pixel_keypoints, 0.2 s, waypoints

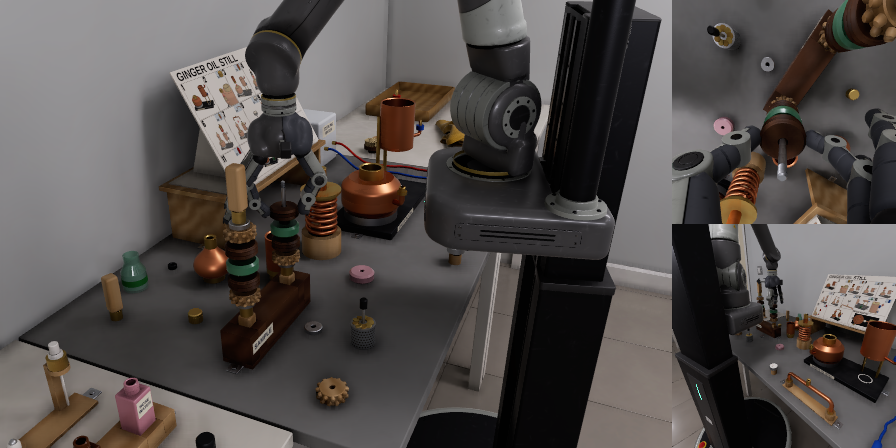R -97 -35 1123, 0 90 44, -99 6 -11, 47, tips 0 -37 176, 30 98 176, 0 33 178, -30 98 175. Base. Camera 1477, 0 -90 -44

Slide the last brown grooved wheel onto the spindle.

R444378501461469500432472501t500513497i500500500m500482495r500500500 B500500500
